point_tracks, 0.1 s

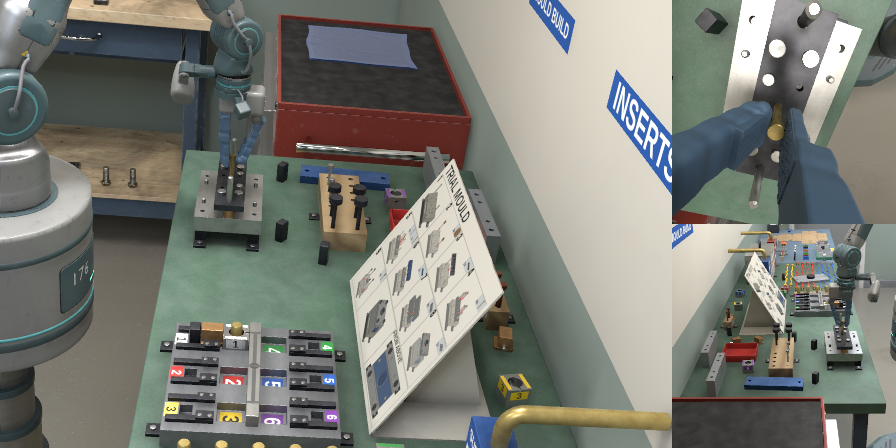R -205 -125 1909, -10 87 48, -99 -7 -9, 12. Base. Camera 967, 11 -87 -48
0: (231.6, 99.7, 1.851)
1: (236.7, 158.4, 1.910)
2: (219.8, 157.1, 1.908)
base: (0.000, 0.000, 0.000)

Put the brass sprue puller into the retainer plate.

0: (231.6, 112.7, 1.865)
1: (233.6, 170.3, 1.923)
2: (223.0, 169.6, 1.922)
